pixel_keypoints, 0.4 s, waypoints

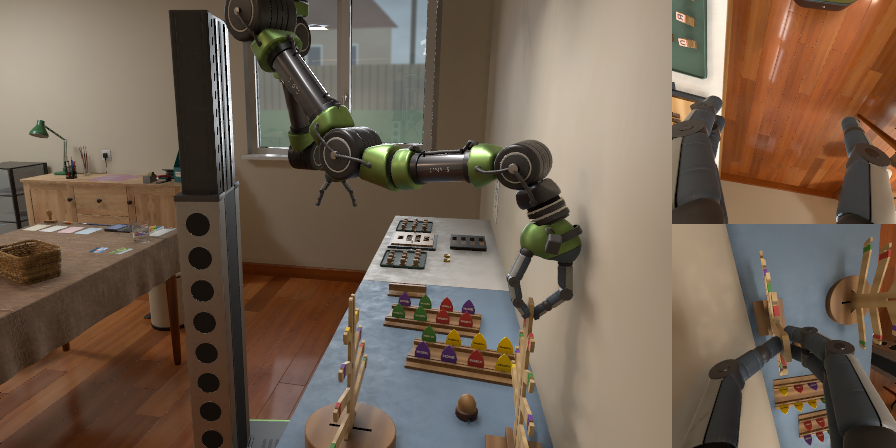R 317 138 820, -23 97 11, -94 -25 23, 0, tips 0 -9 144, 12 8 146, -12 8 146. L 2 -88 2056, 0 97 24, -100 -1 3, 126, tips 0 75 145, 12 -74 147, -12 -74 147. Base. Camera 1404, 0 -97 -24

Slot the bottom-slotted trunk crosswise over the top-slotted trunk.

R703487541689591541677586540t500529480i500473485m500476486 L499423500482466500517467500
